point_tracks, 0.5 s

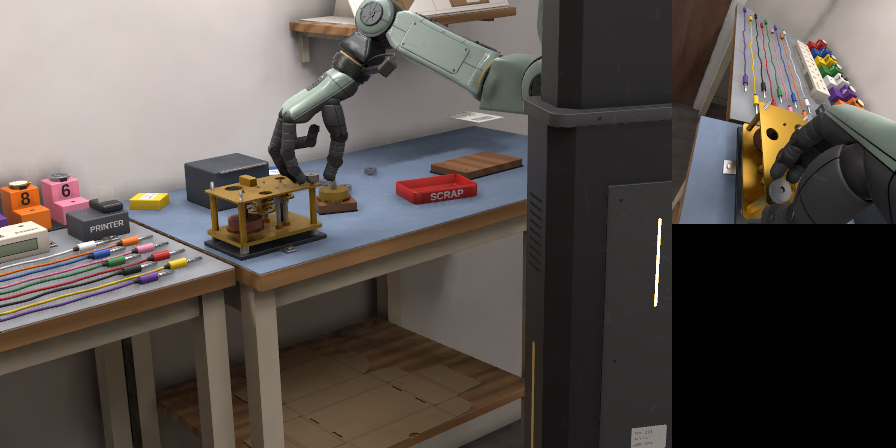R -37 -85 1667, 3 96 29, -99 7 -12, 32, tips 20 30 149, 31 77 150, 8 86 150, -13 49 80. Base. Camera 510, -4 -96 -29
0: (308.7, 96.4, 1.632)
1: (327.9, 169.3, 1.670)
2: (295.8, 171.4, 1.663)
3: (0.020, 0.030, 0.149)
4: (0.031, 0.077, 0.150)
5: (0.008, 0.086, 0.150)
6: (-0.013, 0.049, 0.080)
base: (0.000, 0.000, 0.000)

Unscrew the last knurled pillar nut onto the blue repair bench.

0: (307.7, 96.2, 1.633)
1: (324.4, 168.2, 1.676)
2: (297.5, 172.0, 1.658)
3: (0.020, 0.033, 0.148)
4: (0.031, 0.069, 0.150)
5: (0.008, 0.085, 0.149)
base: (0.000, 0.000, 0.001)
